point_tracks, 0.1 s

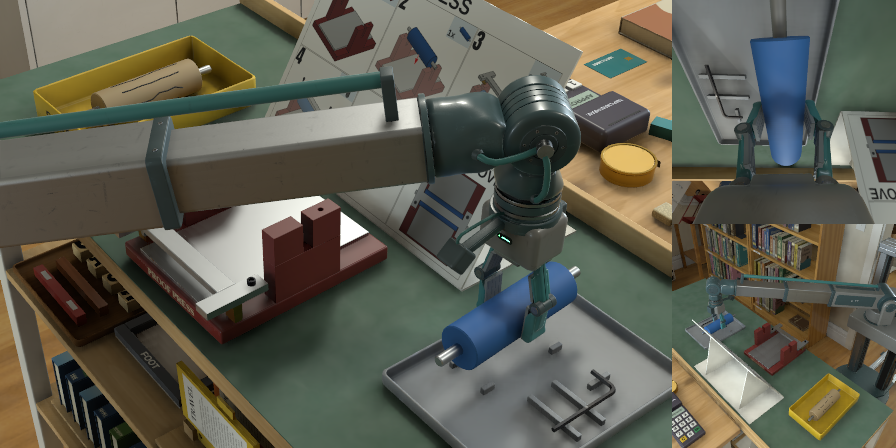R 182 91 1144, -1 80 60, -66 -46 60, 49. Base. Camera 832, 0 -80 -60
0: (522.9, 218.1, 1.072)
1: (535.5, 327.7, 1.124)
2: (485.7, 294.2, 1.165)
base: (0.000, 0.000, 0.000)

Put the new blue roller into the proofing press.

0: (499.6, 157.5, 1.050)
1: (514.3, 266.3, 1.109)
2: (462.5, 245.7, 1.135)
